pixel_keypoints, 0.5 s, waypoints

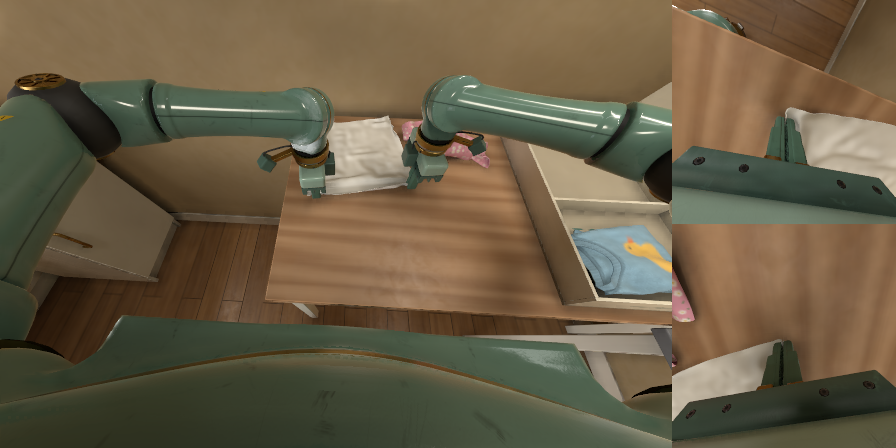R 186 -101 549, 0 45 89, 6 89 -45, 2. L -48 -77 537, 0 44 90, -8 -90 44, 2. Base. Head 3 64. Camera 460, 0 -45 -90

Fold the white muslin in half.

R592391461571439472574455464 L468402466475448475475464468 B500500500
